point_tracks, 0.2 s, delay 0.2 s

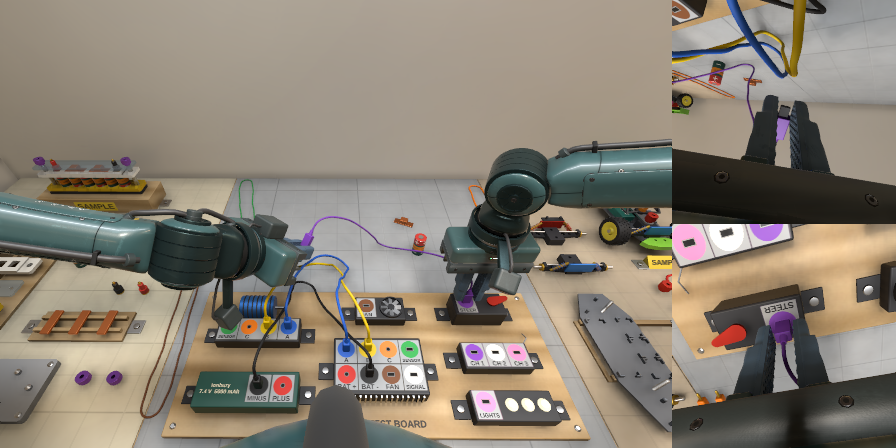R 207 106 515, 1 73 68, -100 1 0, 17. L -55 40 519, 46 6 88, -79 -42 44, 12. Base. Head 0 43. Camera 1296, 0 -73 -68
0: (491.8, 236.4, 0.433)
1: (479.4, 290.7, 0.515)
2: (455.6, 290.8, 0.515)
10: (246.2, 249.6, 0.413)
11: (292.3, 243.9, 0.526)
12: (307.4, 253.1, 0.512)
base: (0.000, 0.000, 0.000)
head: (0.000, 0.752)

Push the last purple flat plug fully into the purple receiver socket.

0: (494.0, 232.1, 0.427)
1: (484.3, 287.7, 0.508)
2: (453.8, 287.8, 0.509)
10: (246.3, 249.8, 0.414)
11: (295.1, 245.7, 0.524)
12: (304.5, 251.5, 0.515)
